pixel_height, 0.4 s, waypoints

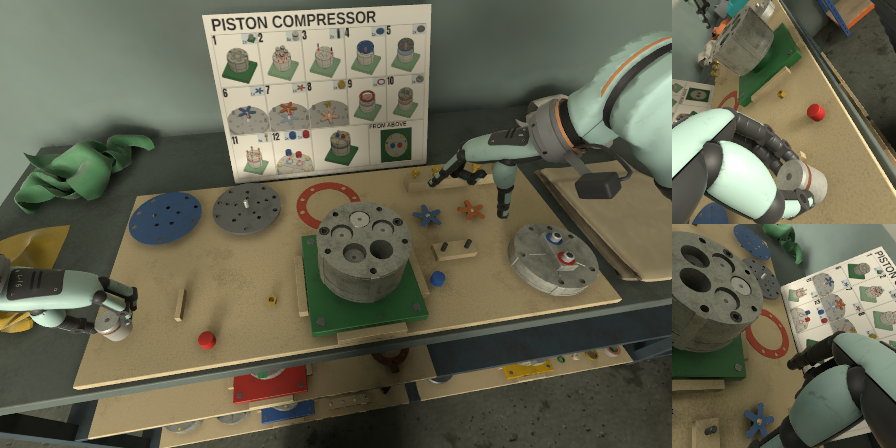R 181 307 298, 0 100 0, -81 0 58, 61, tips 13 -10 103, 13 89 104, 6 36 62. L -283 379 149, 0 100 0, -91 0 -41, 22, tips 13 -22 104, 19 -56 105, 4 -56 105. Base. Head -1 37. Camera 460, 0 78 63, 100 0 0

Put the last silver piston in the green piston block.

R466195153500500500501t500500500i499500501m500500500 L125282156500500500485t503473490i498518494m500509496 B500500500
